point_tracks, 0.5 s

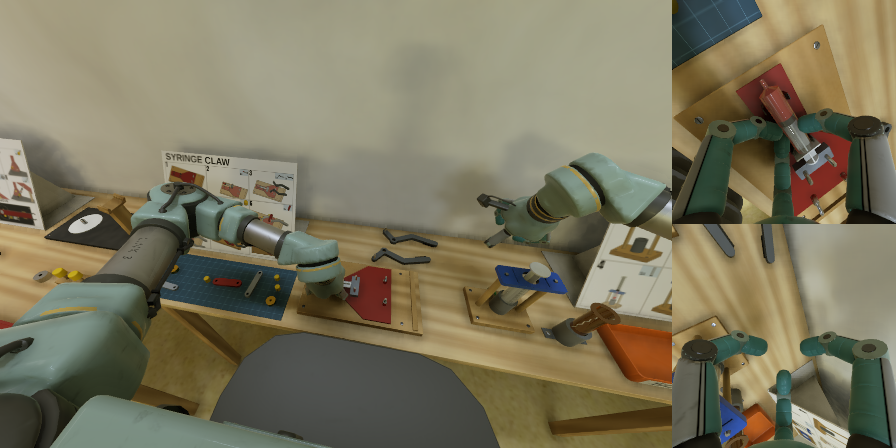R 409 24 557, 16 34 93, 83 -55 6, 40, tips 0 -28 133, 24 14 132, -24 14 132. L -17 168 614, 7 44 90, 15 -89 43, 13, tips 0 25 133, 7 -7 132, -6 -6 133. Base. Camera 581, 0 -71 -71
0: (532.5, 214.3, 0.446)
1: (491.3, 239.4, 0.555)
2: (510.5, 226.0, 0.558)
3: (0.000, -0.028, 0.133)
4: (0.024, 0.014, 0.132)
5: (-0.024, 0.014, 0.132)
10: (323.9, 274.2, 0.506)
11: (329.7, 278.6, 0.621)
12: (327.7, 290.9, 0.607)
13: (0.000, 0.025, 0.133)
14: (0.007, -0.007, 0.132)
15: (-0.006, -0.006, 0.133)
base: (0.000, 0.000, 0.000)

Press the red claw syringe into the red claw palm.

0: (532.4, 214.3, 0.445)
1: (491.3, 239.5, 0.555)
2: (510.6, 226.0, 0.558)
3: (0.000, -0.029, 0.133)
10: (323.9, 274.2, 0.506)
11: (330.0, 276.5, 0.623)
12: (327.4, 293.1, 0.604)
13: (0.000, 0.032, 0.133)
14: (0.015, -0.011, 0.132)
15: (-0.014, -0.011, 0.133)
